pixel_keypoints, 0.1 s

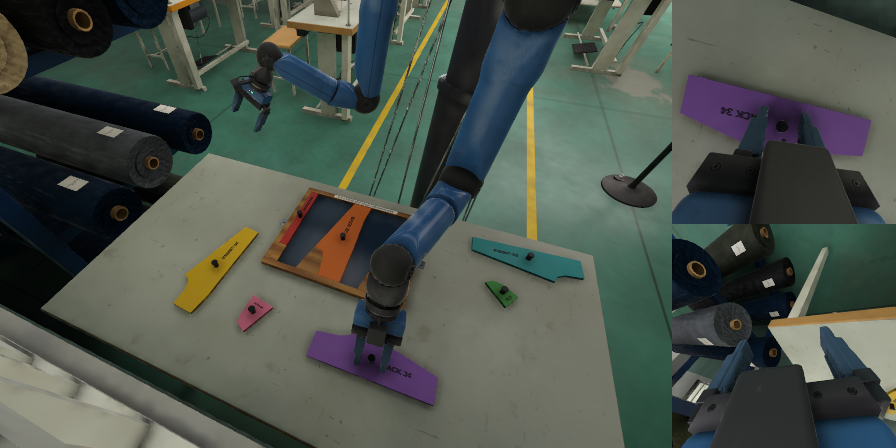R -304 -361 1039, -49 58 66, 74 67 -4, 94. L 71 277 623, -12 92 37, -96 -21 19, 42. Base. Camera 684, -1 -65 -76

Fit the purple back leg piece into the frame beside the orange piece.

L544630500529698494539703506 B500500500
